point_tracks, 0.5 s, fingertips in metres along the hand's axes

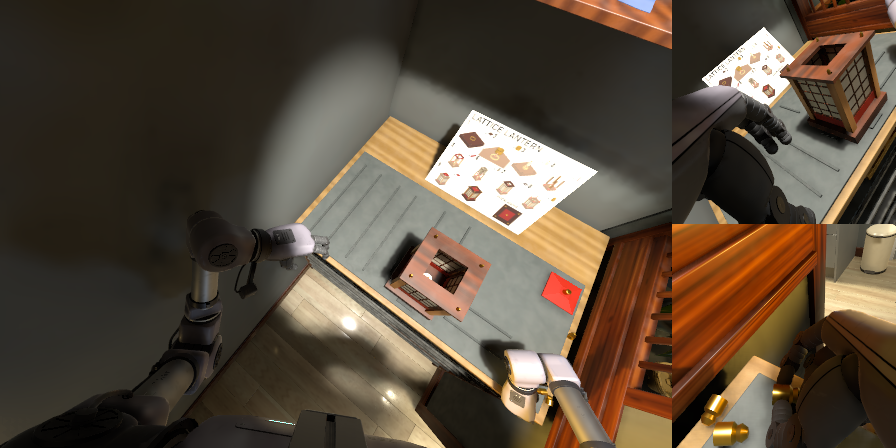R 591 542 711, 66 37 66, -35 92 -17, 5, tips 15 30 108, 22 57 109, 5 43 70, -11 40 62, -27 37 56. L -66 86 563, 17 42 89, -91 42 -2, 63, tips 15 -7 124, 24 -86 126, 5 -86 126, -11 -40 66, -27 -38 59. Base. Camera 879, 0 -36 -93
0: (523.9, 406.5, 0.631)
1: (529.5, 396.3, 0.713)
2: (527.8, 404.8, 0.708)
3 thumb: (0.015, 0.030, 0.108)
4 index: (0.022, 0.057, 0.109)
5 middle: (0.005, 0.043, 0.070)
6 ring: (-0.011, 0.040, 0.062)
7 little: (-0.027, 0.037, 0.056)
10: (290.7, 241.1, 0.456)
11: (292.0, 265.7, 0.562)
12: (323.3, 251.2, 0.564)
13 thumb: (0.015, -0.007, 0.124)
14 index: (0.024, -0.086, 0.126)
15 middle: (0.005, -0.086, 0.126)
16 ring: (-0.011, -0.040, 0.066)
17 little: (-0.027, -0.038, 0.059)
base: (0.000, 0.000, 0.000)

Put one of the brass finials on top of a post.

0: (506.7, 391.7, 0.596)
1: (509.5, 383.0, 0.683)
2: (506.0, 388.9, 0.683)
3 thumb: (0.016, 0.036, 0.107)
4 index: (0.021, 0.051, 0.107)
5 middle: (0.005, 0.043, 0.064)
6 ring: (-0.011, 0.041, 0.058)
7 little: (-0.027, 0.039, 0.052)
10: (290.7, 241.0, 0.456)
11: (292.0, 265.7, 0.562)
12: (323.4, 251.2, 0.564)
